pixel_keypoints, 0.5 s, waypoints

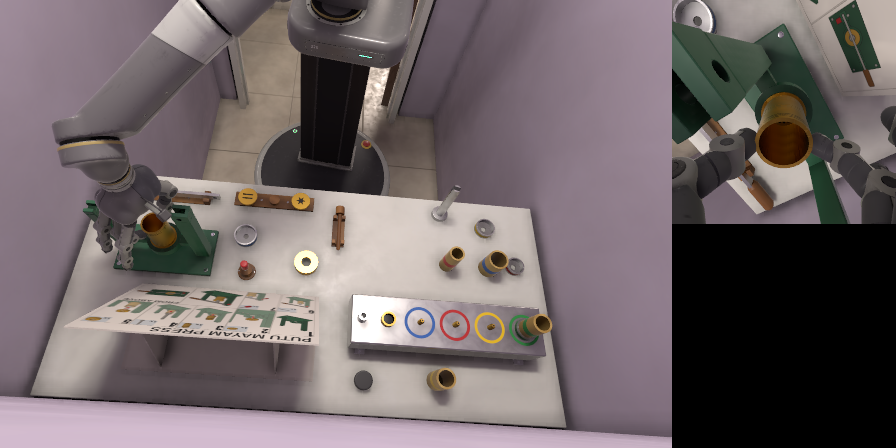R -392 -5 858, -8 42 90, -60 70 -39, 43, tips 0 -35 175, 30 95 176, 0 32 177, -30 95 176. Base. Camera 1771, 8 -42 -90

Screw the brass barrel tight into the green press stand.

R294452487328477490302511487t500496500i500500500m500504501 B500500500
